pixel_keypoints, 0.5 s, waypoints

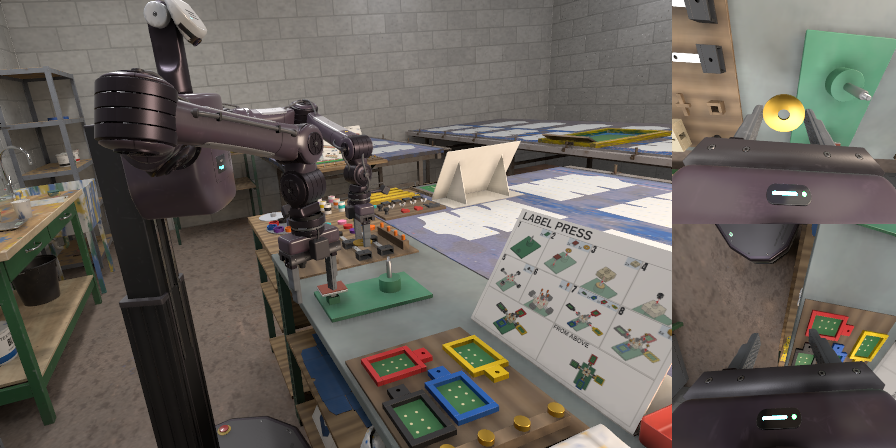R -41 129 836, 9 95 29, 81 -24 53, 70. L 83 48 1316, 9 95 30, 31 26 -92, 59. Base. Camera 575, -9 -95 -29

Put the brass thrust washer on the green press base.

R472510499 L548479416556544419546533417 B500500500
